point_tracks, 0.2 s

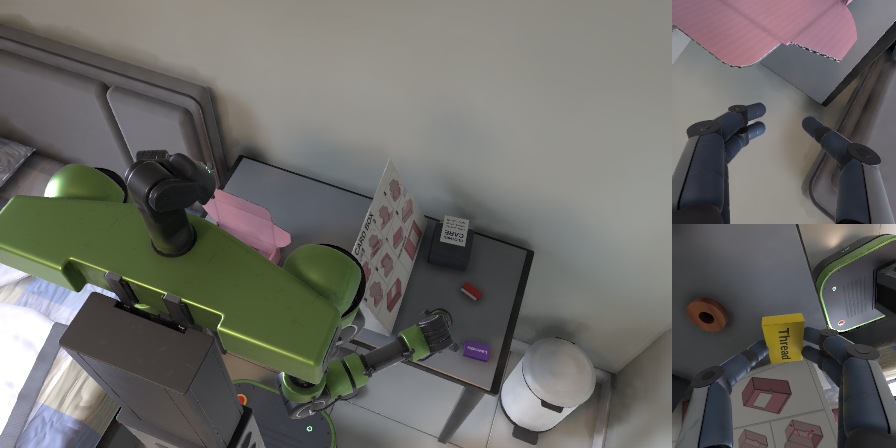R 235 309 1671, -23 39 89, -68 59 -43, 35, tips 0 -25 145, 12 27 147, -12 27 146. L -384 -149 1736, 60 -2 80, -80 7 60, 40, tips 0 29 145, 12 -28 147, -12 -28 146. Base. Camera 1633, 1 -55 -84
0: (435.3, 323.4, 1.564)
1: (425.2, 327.1, 1.683)
2: (412.9, 340.2, 1.660)
3: (0.000, -0.025, 0.145)
4: (0.012, 0.027, 0.147)
5: (-0.012, 0.027, 0.146)
10: (168.4, 169.1, 1.640)
11: (195.7, 172.7, 1.754)
12: (209.4, 170.2, 1.718)
13: (0.000, 0.029, 0.145)
14: (0.012, -0.028, 0.147)
15: (-0.012, -0.028, 0.146)
base: (0.000, 0.000, 0.000)

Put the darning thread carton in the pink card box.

0: (435.9, 321.0, 1.552)
1: (423.9, 326.7, 1.668)
2: (415.0, 336.2, 1.651)
3: (0.000, -0.013, 0.142)
4: (0.012, 0.017, 0.144)
5: (-0.012, 0.017, 0.144)
10: (168.4, 169.1, 1.640)
11: (195.8, 172.7, 1.754)
12: (209.4, 170.2, 1.718)
14: (0.012, -0.027, 0.147)
